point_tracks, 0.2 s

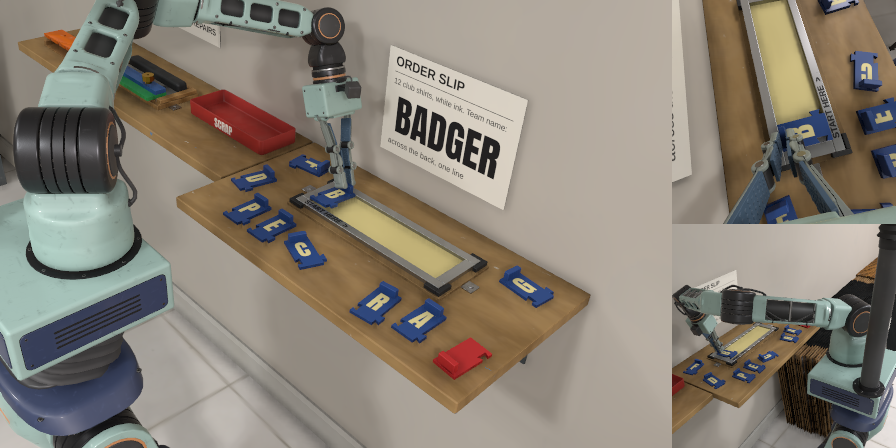R 16 -90 1396, 15 96 24, -71 27 -65, 9. Base. Camera 752, 6 -83 -56
0: (333.9, 113.6, 1.367)
1: (348.3, 174.2, 1.406)
2: (337.8, 177.7, 1.387)
base: (0.000, 0.000, 0.000)

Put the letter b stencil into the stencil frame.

0: (331.2, 114.2, 1.363)
1: (346.1, 174.4, 1.403)
2: (338.8, 177.3, 1.390)
